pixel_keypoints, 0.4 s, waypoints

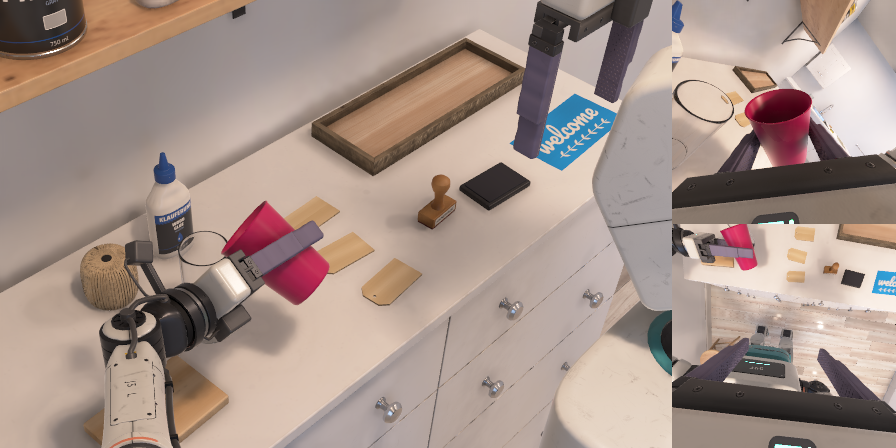R 233 -109 949, -4 74 67, 71 -45 54, 128. L -54 31 1163, 60 -37 71, 55 -46 -70, 76. Camera 980, 3 -74 -67

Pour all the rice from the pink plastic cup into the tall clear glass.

R757175500 L371585503452481496433550495
